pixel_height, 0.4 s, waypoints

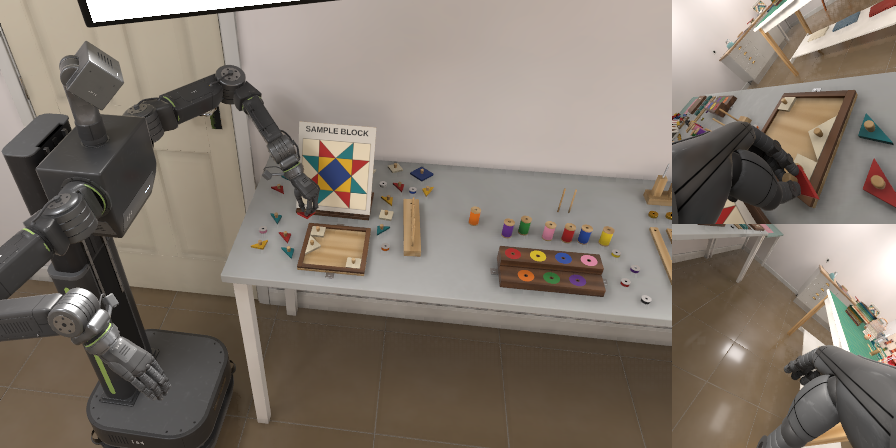R -389 980 678, 0 100 0, 93 0 -35, 81, tips 13 -10 103, 18 89 104, 3 90 105, -11 90 102, -24 88 86. L -101 1118 1378, 0 100 1, -79 -1 61, 4, tips 13 -30 105, 20 -46 105, 5 -47 106, -8 -35 49, -18 -34 45. Base. Camera 1200, -1 65 76, 100 1 0

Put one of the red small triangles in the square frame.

R144379220t500500500 L317213084499560500496t500492498i499502499m500504498r500500500l500500500 B500500500
